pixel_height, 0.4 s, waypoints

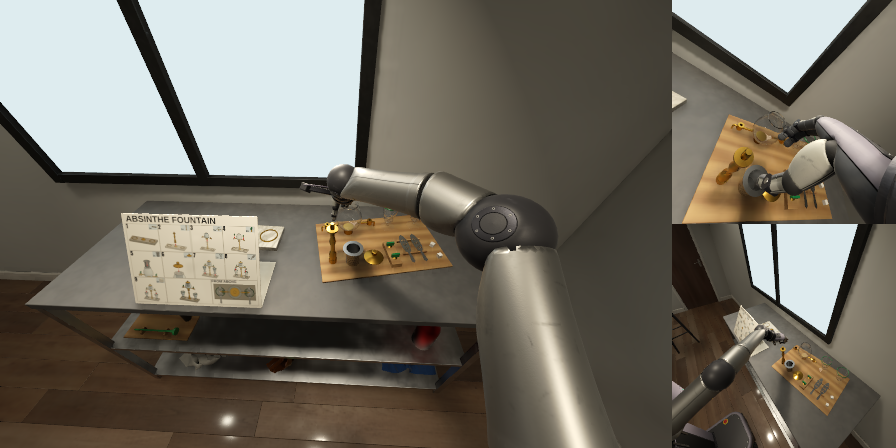R 4 404 528, -17 98 12, 32 -6 95, 52, tips 12 7 104, 20 72 105, 5 72 105, -8 34 56. Base. Head 0 41. Camera 688, 0 66 76, 100 0 0

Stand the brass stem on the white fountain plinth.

R329214243490467479501t500500500i500501500m500500501r500500499
